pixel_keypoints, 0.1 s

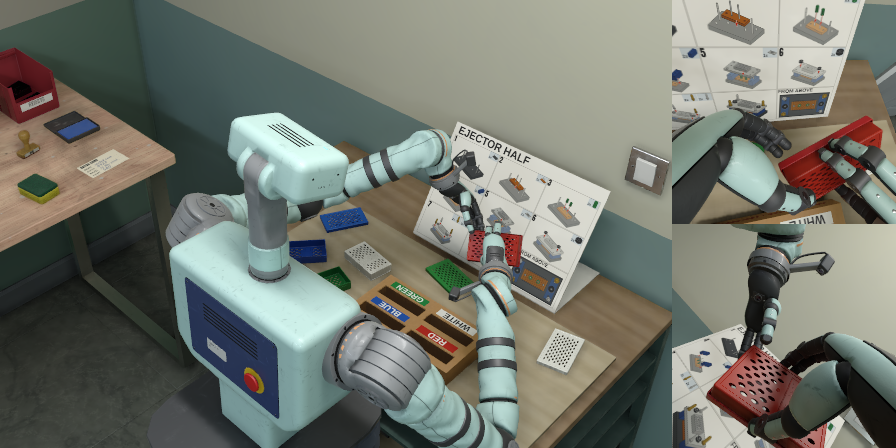R 323 50 1776, 17 2 99, 9 -100 0, 57, tips 14 5 105, 18 74 105, 3 74 105. L 294 11 1804, 28 94 -19, -44 -6 -90, 46, tips 13 -10 105, 18 -68 105, 4 -69 105. Base. Camera 1353, -2 -78 -62

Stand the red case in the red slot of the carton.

R653535500651556500654512500t502522498i499488500m500491499 L621435499635513502643515497t500492500i500508500m500509500 B500500500
